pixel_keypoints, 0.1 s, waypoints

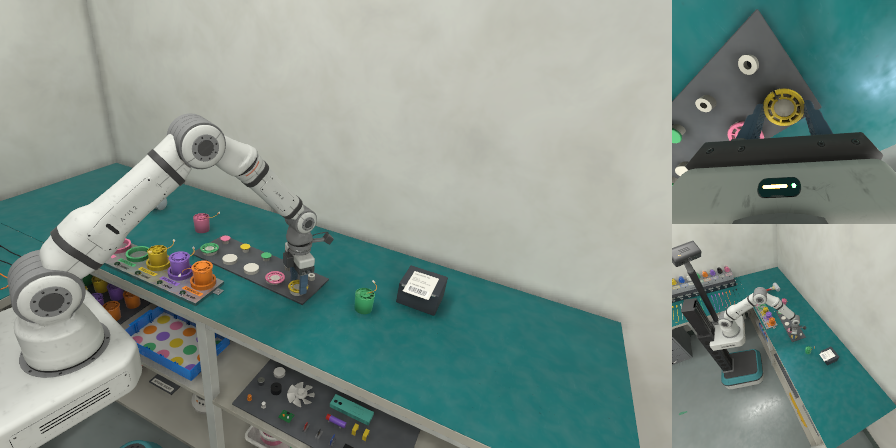R -113 179 1259, -7 87 48, 47 46 -76, 56. Base. Camera 807, 7 -87 -48

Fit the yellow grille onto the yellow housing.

R462531495458573492466591498 B501500500
